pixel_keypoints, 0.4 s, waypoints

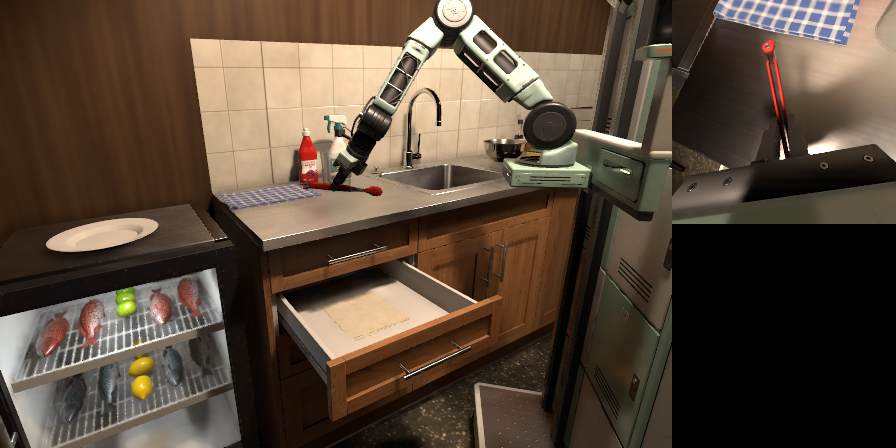R -1 -115 1121, -47 70 53, 49 -29 82, 12. Camera 617, -3 -95 -32

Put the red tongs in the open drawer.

R535400378516451414523448402
